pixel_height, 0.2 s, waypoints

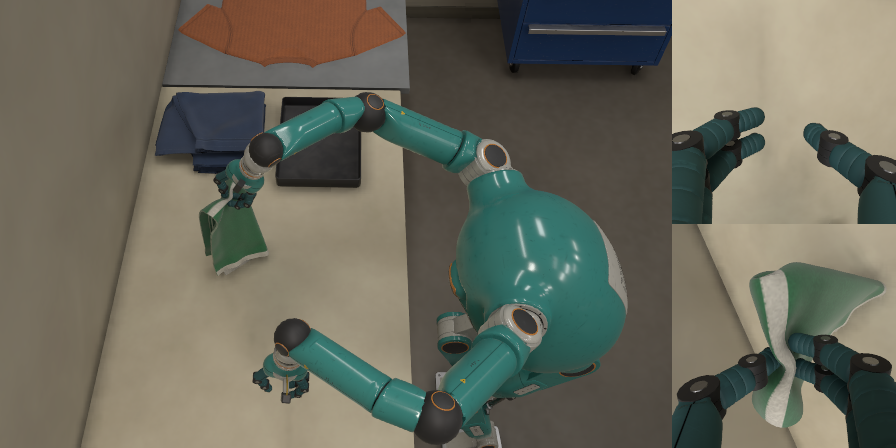R -253 1394 1080, -45 88 16, 82 48 -33, 4, tips 0 -10 144, 12 11 145, -12 12 145. L -120 1493 640, -17 99 -1, -99 -17 2, 31, tips 0 24 145, 12 -23 147, -12 -23 146. Base. Camera 1651, 0 81 58, 100 0 0

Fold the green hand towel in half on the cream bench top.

R219192256502488507496t500513493i500490496m500491497 L279387158500500500499t500500500i500500500 B500500500
